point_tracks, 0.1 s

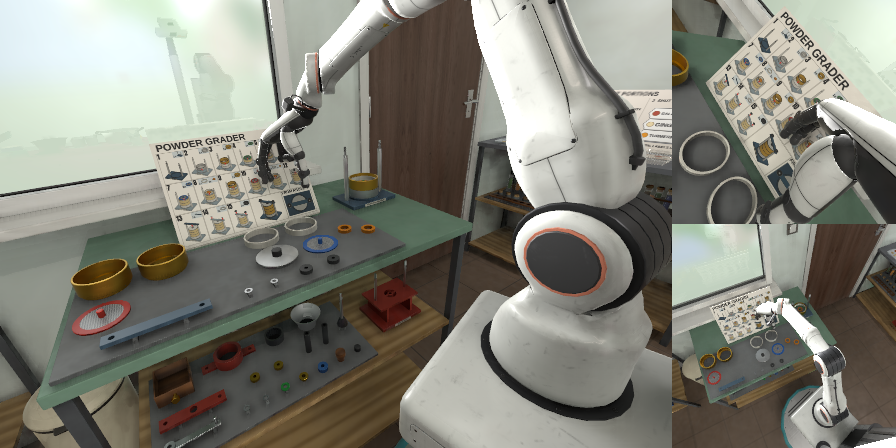R -144 -127 858, 6 90 43, -86 -17 49, 114, tips 21 -1 177, 34 134 178, 9 134 178, -14 58 94, -31 56 84. Base. Camera 392, -6 -90 -43
0: (277.9, 134.1, 0.806)
1: (303.1, 180.3, 0.825)
2: (266.4, 175.5, 0.890)
3: (0.021, -0.001, 0.177)
4: (0.034, 0.134, 0.178)
5: (0.009, 0.134, 0.178)
6: (-0.014, 0.058, 0.094)
7: (-0.031, 0.056, 0.084)
base: (0.000, 0.000, 0.000)

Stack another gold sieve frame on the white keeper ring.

0: (260.1, 140.1, 0.779)
1: (286.7, 187.6, 0.798)
2: (249.8, 182.3, 0.862)
7: (-0.030, 0.056, 0.084)
